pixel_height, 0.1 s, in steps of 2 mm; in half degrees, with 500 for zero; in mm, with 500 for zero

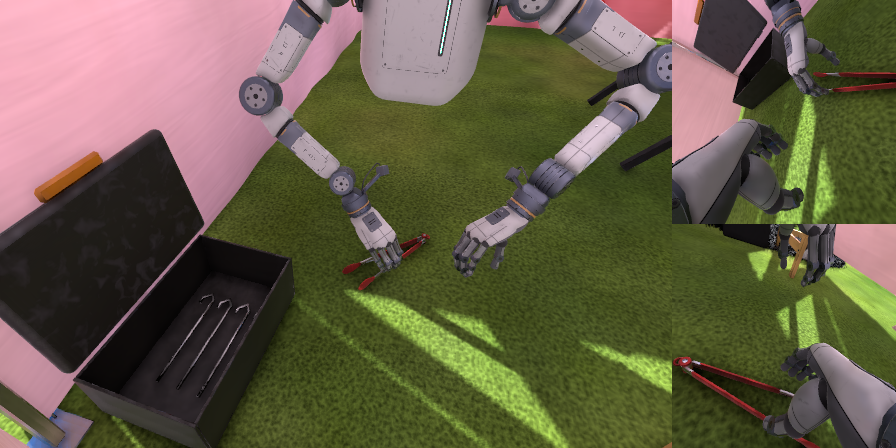R 134 698 672, 22 97 14, 56 0 -83, 66, tips 15 6 125, 21 88 125, 4 87 125, -12 87 122, -28 90 109. L 310 603 544, 2 97 -26, 100 1 9, 57, tips 15 -10 124, 21 -83 125, 4 -83 126, -12 -83 122, -28 -85 109. Camera 760, 1 67 74, 100 -1 0

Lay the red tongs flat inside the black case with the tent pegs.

R385252029501499499499t500500500i500500500m500500500r500500500l500500500 L477263079500500500499t500500500i500500500m500500500r500500500l500500500
